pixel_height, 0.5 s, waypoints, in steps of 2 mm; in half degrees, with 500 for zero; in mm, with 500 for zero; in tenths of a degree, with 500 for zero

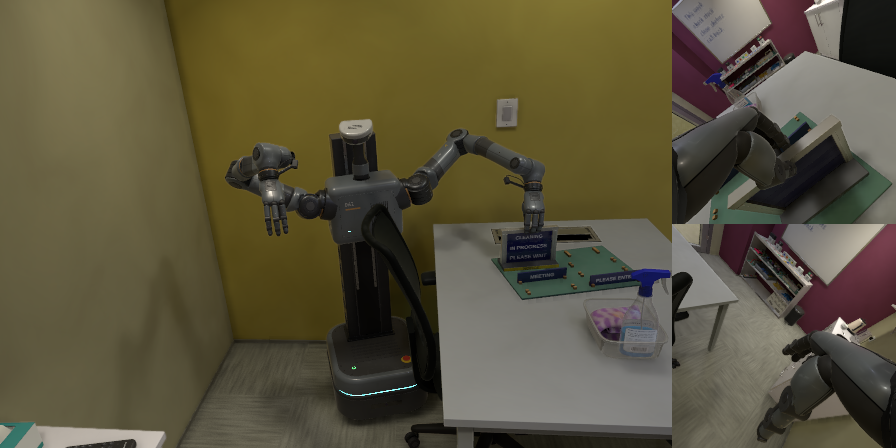R -230 611 1489, 0 100 0, 13 0 -99, 96, tips 17 -13 122, 29 106 123, 6 107 125, -18 107 121. L 620 817 1729, -8 100 -4, 12 5 99, 11, tips 17 -30 123, 25 -59 124, 6 -58 123, -13 -56 121. Base. Camera 1722, -4 39 92, 100 9 0

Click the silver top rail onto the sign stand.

R281222555500500500500 L527227455501500501489t504463483i498521491m500509496r500505498 B500500500
